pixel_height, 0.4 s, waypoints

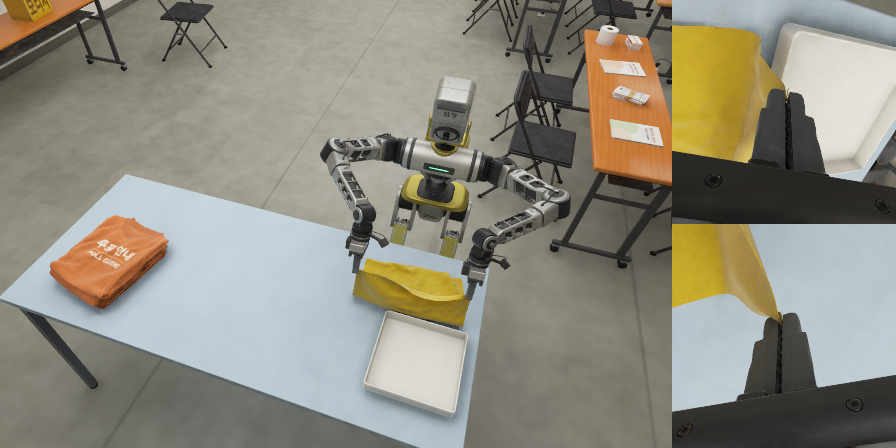R 78 1245 976, -11 92 -37, -27 -38 -88, 1. L 453 1259 879, -11 92 -37, -27 -39 -88, 2. Base. Camera 1430, 1 72 69, 100 -1 0

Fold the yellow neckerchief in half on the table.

R358258174496497502502 L468284162497498502499 B500500500
